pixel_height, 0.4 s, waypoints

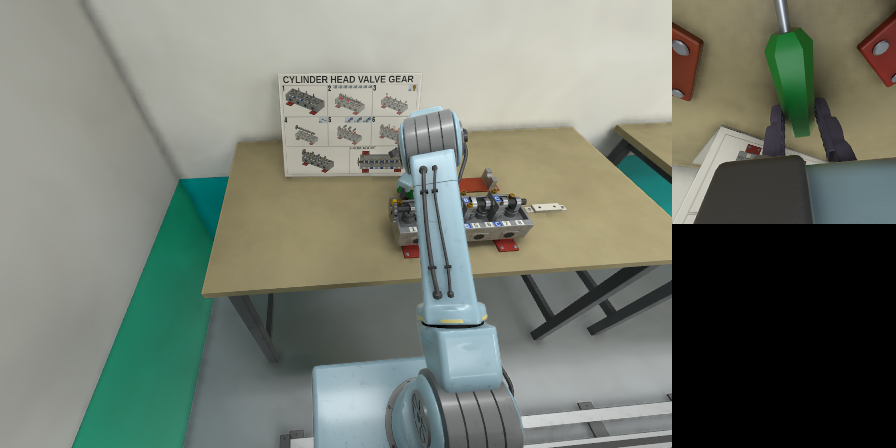R 235 649 700, -8 99 6, -58 0 -81, 30. Base. Camera 674, 0 76 64, 100 0 0

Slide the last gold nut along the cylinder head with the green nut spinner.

R409183025500500500490 B499499500
